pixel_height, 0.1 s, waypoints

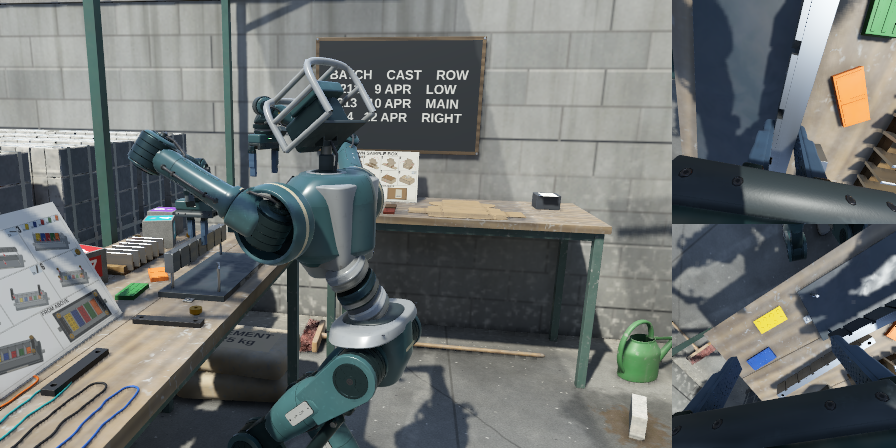R -233 192 1700, 0 100 0, -46 0 -89, 110. L -394 370 1460, 1 100 1, -99 1 17, 24. Base. Camera 475, 0 21 98, 100 -2 0

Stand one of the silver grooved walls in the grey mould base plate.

R264170283500500500500 L198238109499500500476 B499500500
